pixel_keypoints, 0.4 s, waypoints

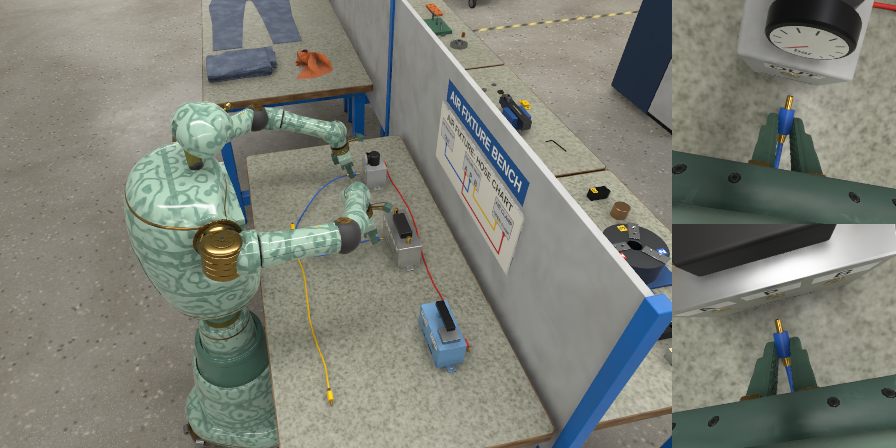R 128 49 1721, 32 65 69, 18 67 -72, 15. L 59 -199 1989, 31 66 69, 19 66 -72, 15. Base. Camera 1281, -3 -73 -69

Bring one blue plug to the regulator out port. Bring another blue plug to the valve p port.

R528486500537517498539523504 L506389502516425504515421499 B500500500
